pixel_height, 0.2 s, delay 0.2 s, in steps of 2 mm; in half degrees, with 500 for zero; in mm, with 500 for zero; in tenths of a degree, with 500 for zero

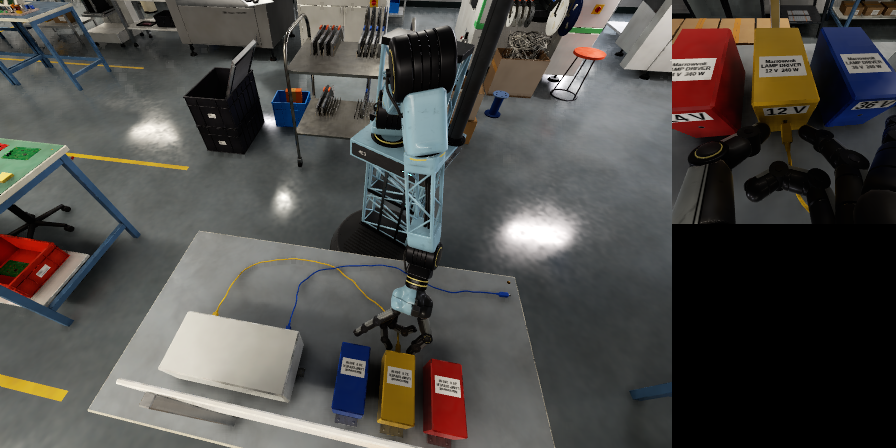R 170 848 231, -23 66 -71, -95 0 31, 38, tips 0 -31 175, 30 126 156, 0 30 178, -30 -25 119. Base. Camera 1712, -1 78 63, 100 2 0

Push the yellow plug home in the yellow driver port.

R398340428500491500501t500501499i500500500m500501500r500500500 B500500500
